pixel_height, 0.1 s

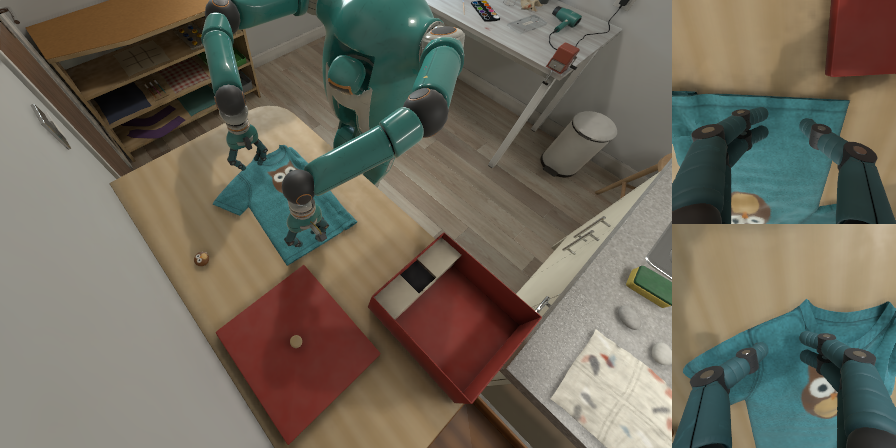R -259 758 647, -2 100 1, 82 1 58, 34, tips 0 -26 145, 12 25 147, -12 25 146. L -68 760 385, 1 100 0, -82 1 -57, 34, tips 0 26 146, 12 -25 147, -12 -25 146. Base. Camera 799, 1 87 49, 100 -1 0

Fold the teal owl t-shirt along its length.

R250164030500500500499t500500500i500501500m500500500 L307239028t500501500i500500500m500500500
